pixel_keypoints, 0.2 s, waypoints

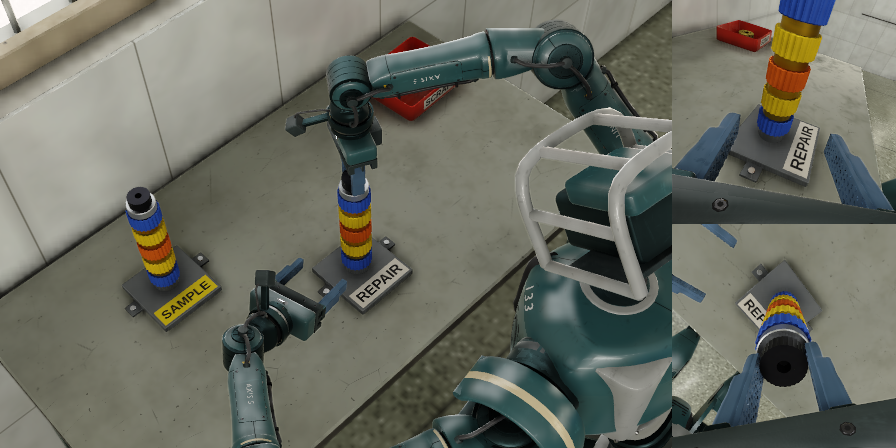R 28 -75 1482, 4 62 79, -31 -74 60, 38. L -29 88 1523, 53 -49 69, 84 40 -37, 76. Base. Camera 1375, -4 -62 -79

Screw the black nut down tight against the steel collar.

R514351500527449499506409501 L441637499507594500459560500 B500500500
